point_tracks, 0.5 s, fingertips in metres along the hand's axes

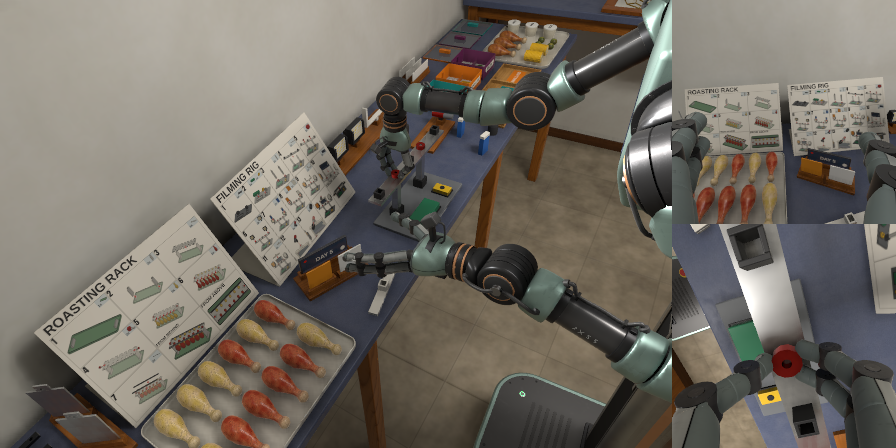R 166 -143 1314, 11 71 69, -68 -45 57, 16, tips 0 -17 145, 12 18 146, -12 16 146. L 72 27 849, -78 -20 59, 59 -53 61, 126, tips 0 75 145, 12 -74 147, -12 -74 147. Base. Camera 1000, -11 -71 -69
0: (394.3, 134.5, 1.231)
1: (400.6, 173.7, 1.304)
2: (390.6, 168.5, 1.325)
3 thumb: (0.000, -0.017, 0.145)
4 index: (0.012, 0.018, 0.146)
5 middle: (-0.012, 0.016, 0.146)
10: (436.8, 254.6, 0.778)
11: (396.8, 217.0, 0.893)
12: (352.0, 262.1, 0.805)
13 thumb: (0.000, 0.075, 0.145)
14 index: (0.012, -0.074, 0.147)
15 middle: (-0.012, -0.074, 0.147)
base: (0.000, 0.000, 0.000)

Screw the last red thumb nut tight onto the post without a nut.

0: (393.8, 135.0, 1.231)
1: (393.8, 174.1, 1.308)
2: (395.8, 169.3, 1.321)
3 thumb: (0.000, 0.001, 0.137)
4 index: (0.012, 0.003, 0.140)
5 middle: (-0.012, 0.003, 0.141)
10: (436.8, 254.6, 0.778)
11: (396.7, 217.0, 0.893)
12: (352.0, 262.1, 0.805)
